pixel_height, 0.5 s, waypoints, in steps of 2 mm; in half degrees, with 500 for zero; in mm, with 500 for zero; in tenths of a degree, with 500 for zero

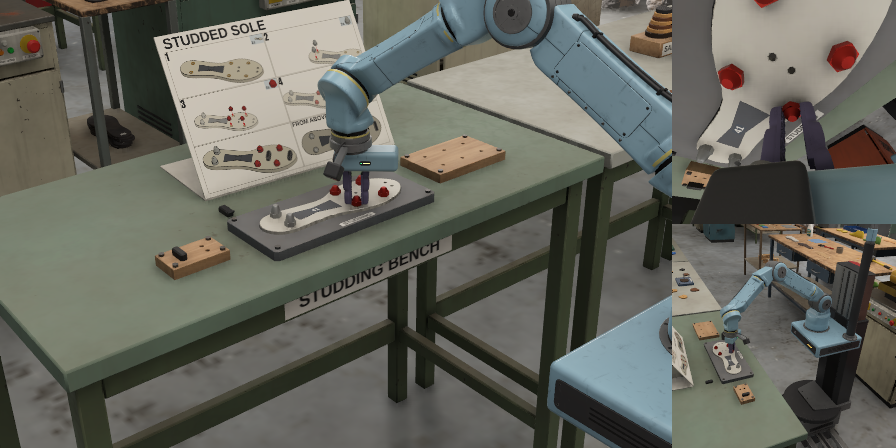R 8 688 1461, 0 100 0, 100 0 -9, 15. Base. Camera 1608, -1 45 89, 100 3 0

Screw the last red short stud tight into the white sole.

R354193460500629500485 B500500500
